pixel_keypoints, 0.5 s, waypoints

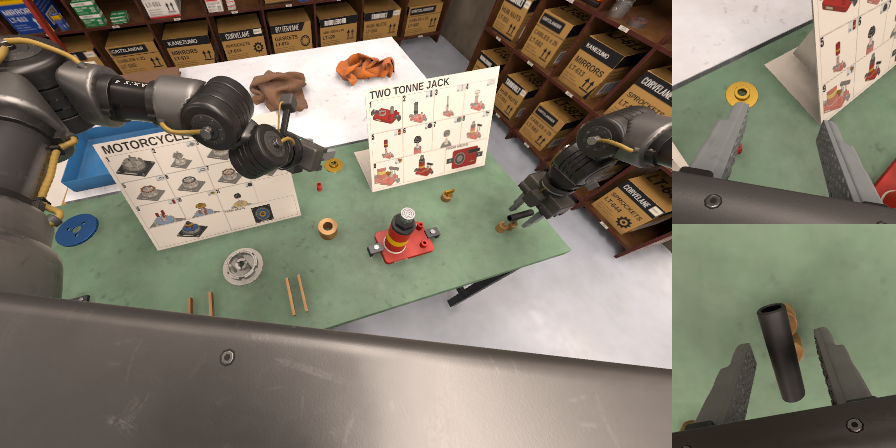R 520 -24 713, 0 51 86, 29 82 -49, 46. L -39 -179 600, 43 -29 86, 85 46 -27, 54. Base. Camera 670, 0 -51 -86

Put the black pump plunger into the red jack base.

R713444500679479487685490514 L453389500 B500500500
